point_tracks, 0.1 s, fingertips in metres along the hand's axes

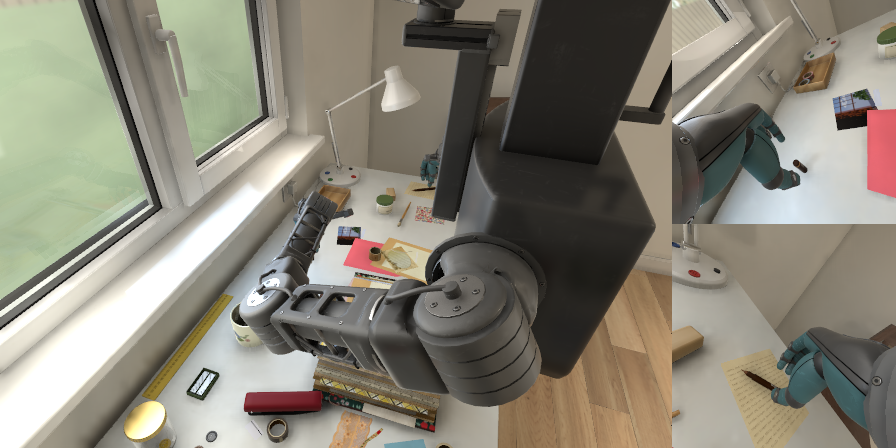R 351 -167 1461, -1 78 63, -17 -62 77, 30, tips 15 24 124, 24 69 126, 6 70 125, -10 40 66. L -72 49 1117, -1 76 65, 40 60 -69, 35, tips 15 -12 125, 15 -82 126, 7 -43 68, -10 -40 62. Base. Camera 1503, -1 -81 -58
0: (431.8, 151.3, 1.386)
1: (429.0, 182.9, 1.442)
2: (424.4, 176.0, 1.480)
3 thumb: (0.015, 0.024, 0.124)
4 index: (0.024, 0.069, 0.126)
5 middle: (0.006, 0.070, 0.125)
6 ring: (-0.010, 0.040, 0.066)
10: (309.1, 207.3, 1.039)
11: (313.9, 245.7, 1.098)
12: (307.1, 233.9, 1.136)
13 thumb: (0.015, -0.012, 0.125)
14 index: (0.015, -0.082, 0.126)
15 middle: (0.007, -0.043, 0.068)
16 ring: (-0.010, -0.040, 0.062)
base: (0.000, 0.000, 0.000)

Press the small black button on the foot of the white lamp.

0: (432.5, 146.4, 1.375)
1: (429.7, 178.5, 1.431)
2: (425.0, 171.6, 1.470)
5 middle: (0.006, 0.071, 0.125)
6 ring: (-0.010, 0.040, 0.065)
10: (311.5, 196.5, 1.008)
11: (314.4, 234.5, 1.077)
12: (306.8, 220.2, 1.114)
13 thumb: (0.015, -0.009, 0.124)
14 index: (0.015, -0.084, 0.125)
15 middle: (0.007, -0.043, 0.073)
16 ring: (-0.010, -0.040, 0.066)
